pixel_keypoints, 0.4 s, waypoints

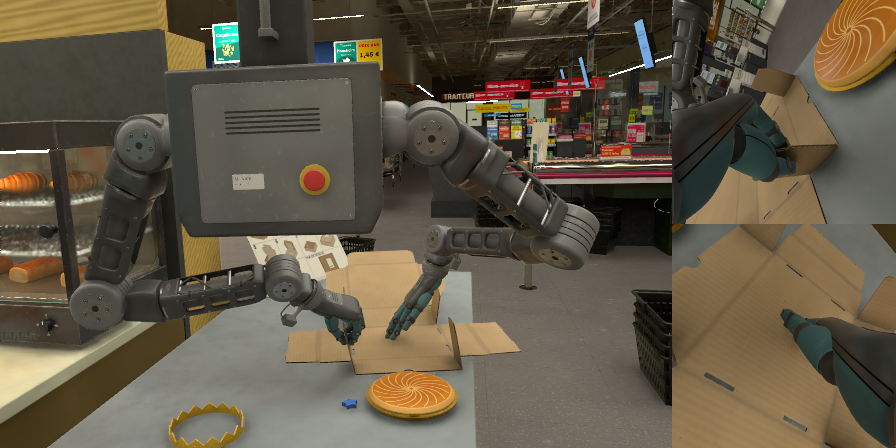R 233 259 1371, 36 92 17, -93 35 6, 28, tips 55 104 74, 26 141 100, 4 152 103, -17 145 97. L 25 250 1213, 13 77 62, -99 16 0, 0, tips 15 -40 125, 21 -54 125, 4 -53 126, -13 -52 122. Base. Camera 1344, -4 -98 -17

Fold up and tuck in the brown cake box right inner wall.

R577595500601656499589662499t500500499i501502497m499487512r500500500 L505589538507660516516658516t502480492i500508497m500506497r500503499 B500500500
